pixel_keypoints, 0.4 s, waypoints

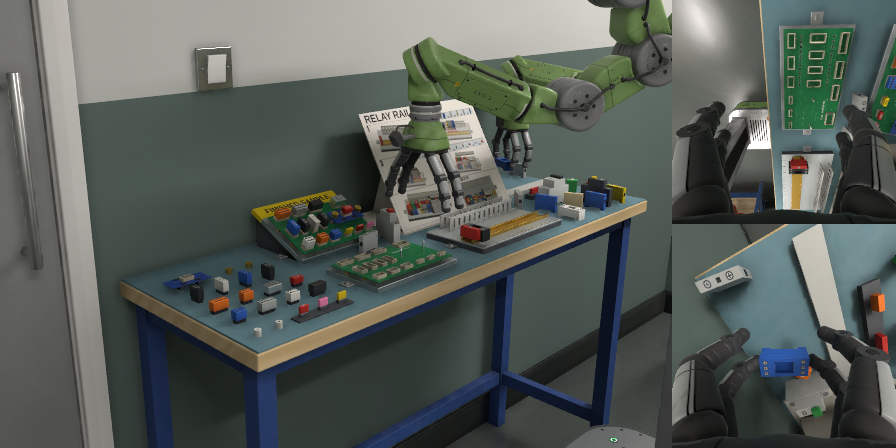R 503 -183 2212, 1 95 30, 35 28 -89, 75, tips 18 -46 147, 18 45 146, -18 34 147, -18 -35 147. L 167 -53 1476, 1 96 29, -65 -22 72, 126, tips 18 74 147, 18 -74 147, -18 -74 147, -18 74 147. Base. Camera 545, -1 -96 -29

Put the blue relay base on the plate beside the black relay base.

R681319444667380447690390442t500500500i500500500m500486498r500514497 L587366499559447499614469499 B500500500
